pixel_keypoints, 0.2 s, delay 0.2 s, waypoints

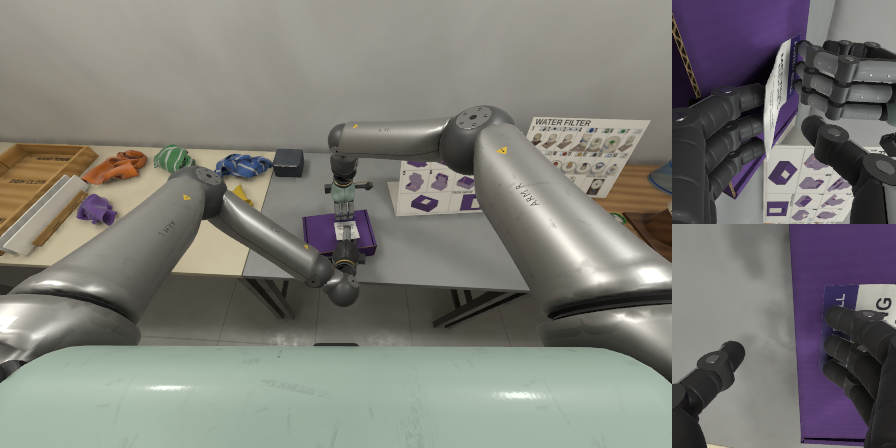R 20 -61 811, -1 47 88, 15 87 -47, 59, tips 0 -39 145, 23 38 147, 0 38 147, -23 37 147. L 38 39 725, 9 -49 87, -2 -87 -49, 26, tips 0 22 145, 23 -21 147, 0 -21 145, -23 -21 146. Base. Head 0 56. Camera 1556, 0 -56 -83

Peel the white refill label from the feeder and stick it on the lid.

R506445505503460507506490502t500500500i500501500m500501500r500502500 L509552497511506494511528501t500500500i500500499m500492502r500499500 B500499500
